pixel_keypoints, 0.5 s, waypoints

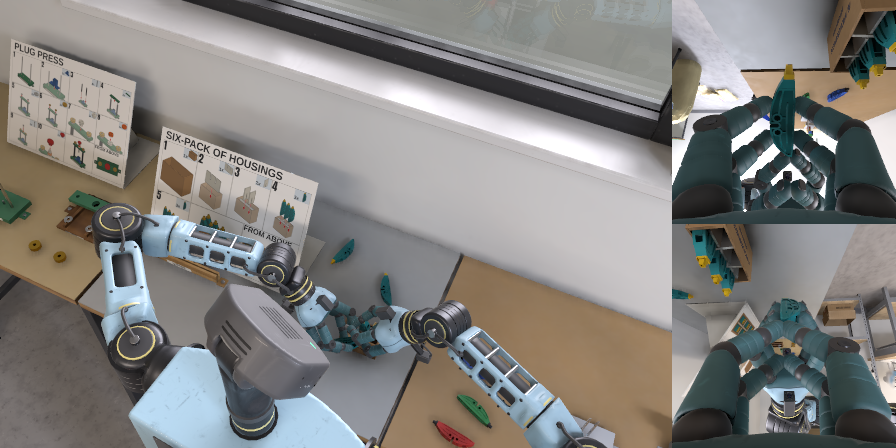R 47 215 1249, -64 20 74, -47 66 -59, 0, tips 19 -6 130, 19 5 130, -19 6 130, -19 -6 130. L 18 238 1288, 60 73 33, 48 -66 58, 15, tips 19 15 131, 19 -17 131, -19 -16 131, -19 16 131. Base. Camera 1290, 2 -64 -77

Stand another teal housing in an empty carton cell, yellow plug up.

R565656498524657498519668498t500504498i500496497m500494497r500506497 L471613497510667494505679501t500491497i500516494m500513495r500488496 B516487449
